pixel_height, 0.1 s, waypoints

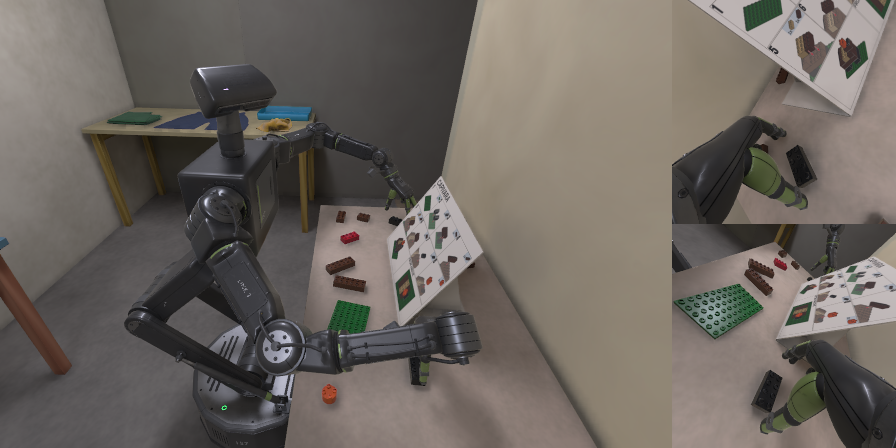R 201 622 462, -1 100 -1, 9 1 100, 94, tips 15 -8 124, 24 101 126, 6 101 126, -10 40 66, -21 39 60. L 263 623 1115, 1 100 0, -78 1 62, 93, tips 15 8 124, 23 -98 127, 6 -102 125, -10 -40 66, -21 -39 59. Base. Camera 680, 1 52 85, 100 -2 0

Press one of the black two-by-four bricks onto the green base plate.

R419355057500501500501i500500500m500500500r500500500l500500500 L398213049500500500492t500495500i500499499m500505500r500500500l500500500 B500500500
